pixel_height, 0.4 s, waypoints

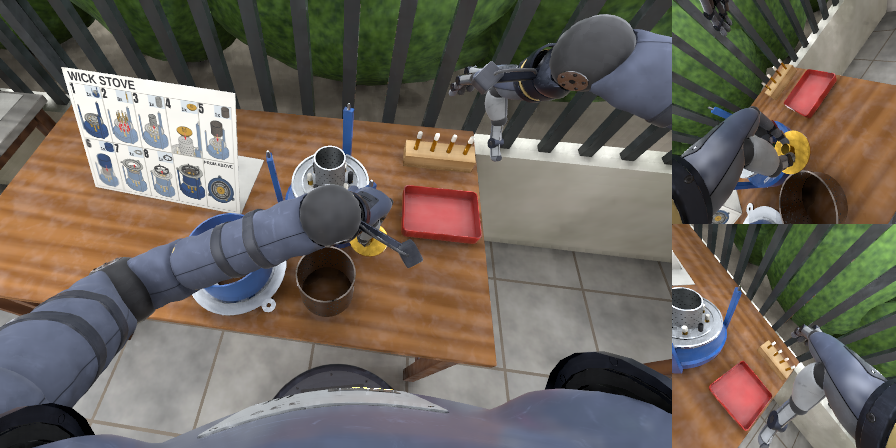R 238 411 434, 0 100 0, -22 0 98, 96, tips 15 -34 109, 21 126 110, 4 127 111, -13 128 107, -30 122 87. L 62 528 282, 0 100 -1, -54 -1 -84, 5, tips 15 -33 124, 15 -60 126, 7 -45 63, -10 -42 56, -22 -42 51. Base. Head -5 60. Camera 737, 0 87 50, 100 0 0

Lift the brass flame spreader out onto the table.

R471125326t500500500i500500499m500499500r500500500l500500500 L382256097500500500495t501487496i502512496m500500500r500500500l500500500 E501499
